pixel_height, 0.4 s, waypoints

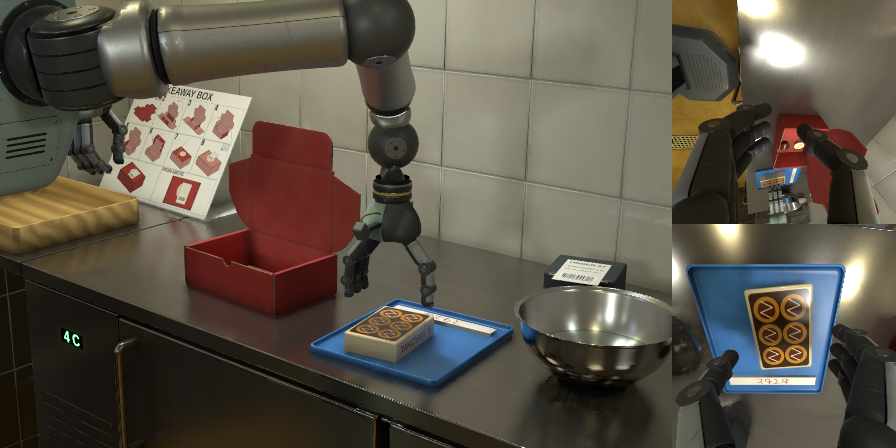R 87 540 1494, 0 100 0, -85 0 52, 107, tips 0 -63 145, 23 62 147, 0 62 147, -23 62 147. L -419 408 1825, 28 96 4, 57 -20 80, 29, tips 0 24 145, 23 -22 147, 0 -23 146, -23 -23 146. Base. Camera 632, 0 28 96, 100 0 0

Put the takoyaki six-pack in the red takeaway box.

R388320042500499500492t500507501i500497500m500497500r500497500 L107160224500500500501t500500500i500500500m500500500r500500500 B500500500
